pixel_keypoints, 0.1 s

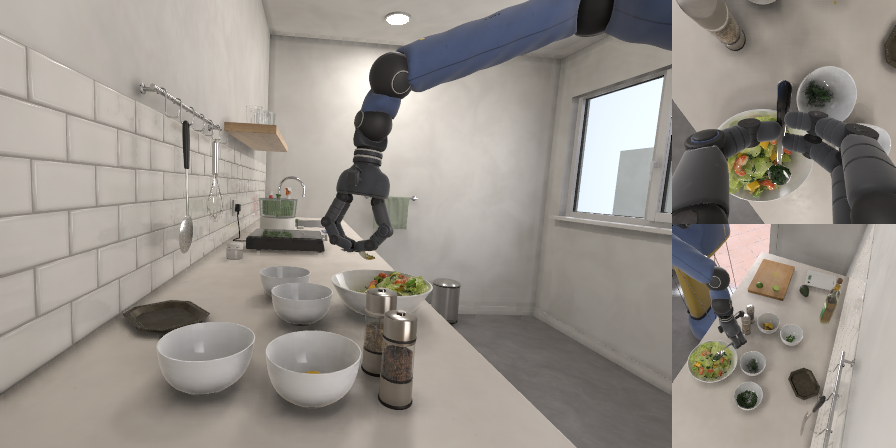R 35 53 742, -16 99 4, -91 -16 39, 1, tips 0 -15 159, 15 10 160, -15 8 160. Camera 291, 5 -99 -10

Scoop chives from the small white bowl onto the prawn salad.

R534449507524533499518530496t500502498i500497498m500496497
